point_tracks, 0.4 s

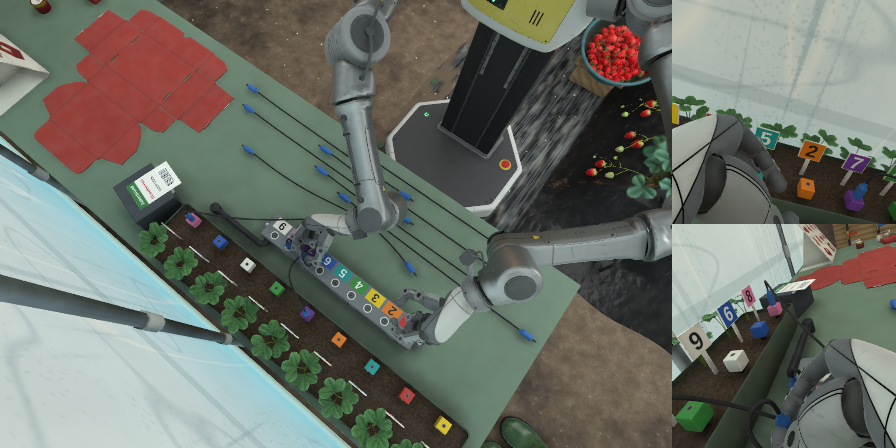R -76 80 973, -44 81 39, -79 -56 27, 0, tips 18 40 122, 19 63 123, 7 48 68, -11 46 60. L 116 171 817, -70 -4 71, 32 -91 27, 10, tips 17 -32 122, 18 -70 124, 7 -47 80, -11 -44 71. Base. Camera 1817, -3 -32 -95
0: (324.7, 215.2, 0.926)
1: (305.5, 259.7, 0.970)
2: (299.0, 254.7, 0.975)
3: (0.018, 0.040, 0.122)
4: (0.019, 0.063, 0.123)
5: (0.007, 0.048, 0.068)
6: (-0.011, 0.046, 0.060)
10: (449.2, 323.1, 0.732)
11: (396.3, 303.1, 0.821)
12: (392.0, 318.0, 0.813)
13: (0.017, -0.032, 0.122)
14: (0.018, -0.070, 0.124)
15: (0.007, -0.047, 0.080)
16: (-0.011, -0.044, 0.071)
base: (0.000, 0.000, 0.000)

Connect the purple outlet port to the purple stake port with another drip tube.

0: (324.7, 217.5, 0.940)
1: (305.8, 261.2, 0.985)
2: (299.4, 256.3, 0.990)
3: (0.022, 0.075, 0.102)
4: (0.027, 0.031, 0.099)
6: (-0.011, 0.045, 0.061)
10: (449.1, 323.4, 0.732)
11: (396.3, 303.2, 0.821)
12: (391.9, 318.3, 0.813)
13: (0.017, -0.033, 0.121)
15: (0.007, -0.047, 0.081)
